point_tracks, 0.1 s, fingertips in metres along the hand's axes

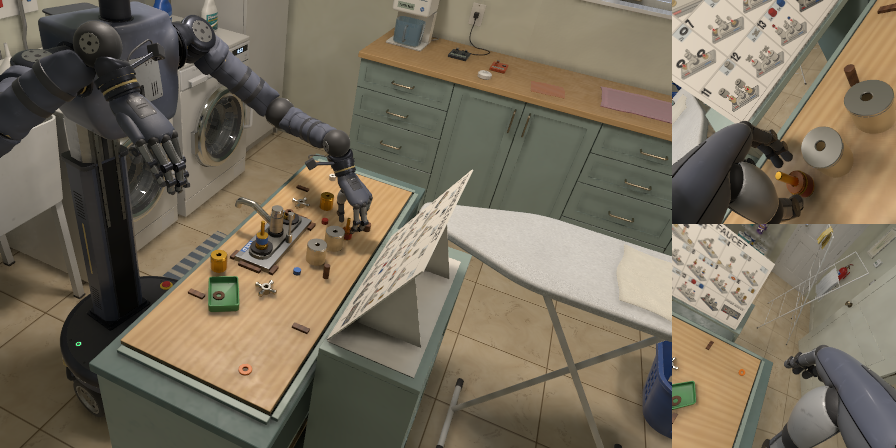R -312 -95 952, -12 80 58, 83 41 -39, 96, tips 15 -12 123, 21 106 124, 4 106 125, -13 107 122, -28 104 102. L 34 -2 1493, -12 80 58, -65 -51 57, 40, tips 15 -19 125, 24 -74 125, 7 -74 126, -10 -41 63, -22 -39 58. Base. Camera 1774, 12 -80 -58
0: (153.2, 105.8, 0.882)
1: (135.5, 157.3, 0.974)
2: (181.7, 181.6, 0.929)
3 thumb: (0.015, -0.012, 0.123)
4 index: (0.021, 0.106, 0.124)
5 middle: (0.004, 0.106, 0.125)
6 ring: (-0.013, 0.107, 0.122)
7 little: (-0.028, 0.104, 0.102)
10: (353.6, 185.6, 1.423)
11: (340.4, 216.8, 1.510)
12: (354.7, 227.8, 1.476)
13 thumb: (0.015, -0.019, 0.125)
14 index: (0.024, -0.074, 0.125)
15 middle: (0.007, -0.074, 0.126)
16 ring: (-0.010, -0.041, 0.063)
17 little: (-0.022, -0.039, 0.058)
base: (0.000, 0.000, 0.000)

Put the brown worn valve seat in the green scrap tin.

0: (152.8, 105.7, 0.882)
1: (135.2, 157.2, 0.974)
2: (181.4, 181.5, 0.929)
10: (353.7, 171.4, 1.399)
11: (340.4, 203.9, 1.486)
12: (354.6, 215.0, 1.451)
13 thumb: (0.015, -0.019, 0.124)
16 ring: (-0.010, -0.040, 0.064)
17 little: (-0.021, -0.039, 0.059)
